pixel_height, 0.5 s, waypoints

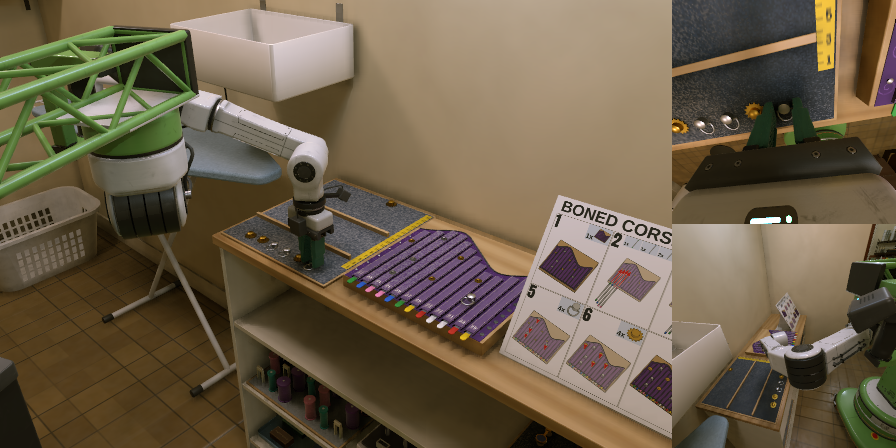R -74 725 1166, 0 100 0, 71 0 -71, 26. Base. Camera 752, -1 48 88, 100 3 0

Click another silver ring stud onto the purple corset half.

R312259024500500500474 B500500500
